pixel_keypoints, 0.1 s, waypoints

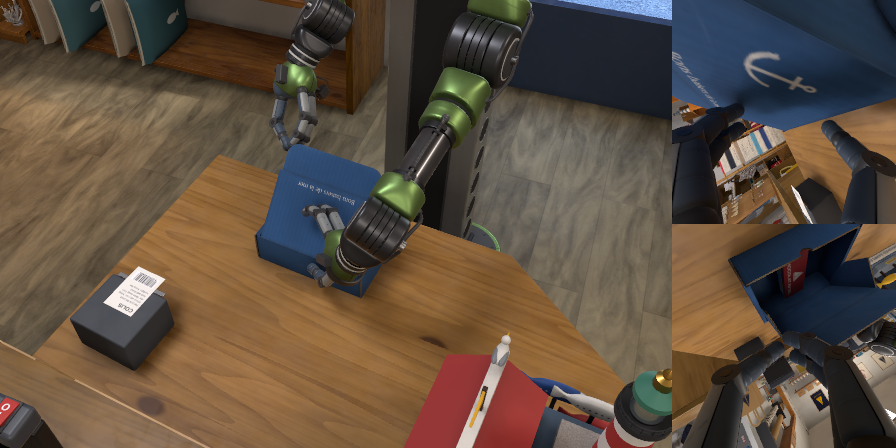R -84 -153 1285, -6 99 -12, 78 -2 -63, 1, tips 0 -8 145, 12 7 147, -12 13 146. L -39 30 1223, -44 -21 87, -1 97 22, 85, tips 0 51 146, 12 -51 147, -12 -51 147. Base. Camera 1014, -2 -68 -73

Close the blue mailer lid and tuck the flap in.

R473269493461363492465362492t500503498i500497498m500495499 L508549500477565500477483501t500500500i500501500m500501499 B500500500
